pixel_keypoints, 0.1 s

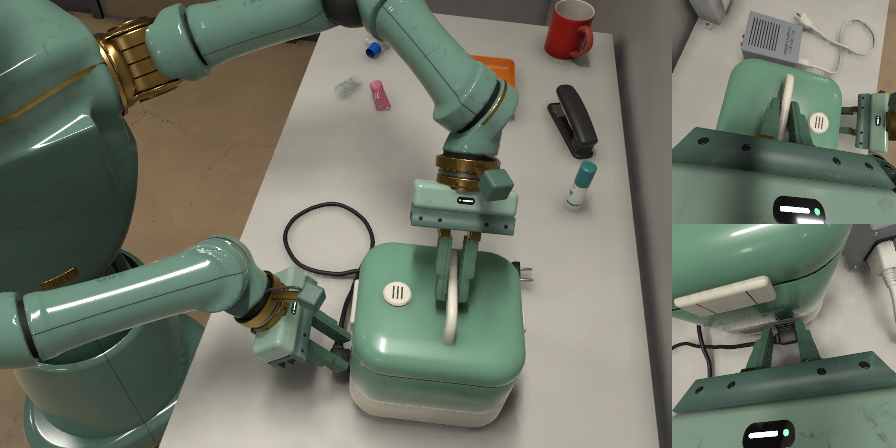R 3 164 823, 66 52 53, -10 77 -63, 31. L 132 75 724, -9 98 18, -99 -10 6, 14. Camera 796, 0 -64 -77

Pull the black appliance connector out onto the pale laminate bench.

R432621497496674488494695511 L629444504608597503626600505
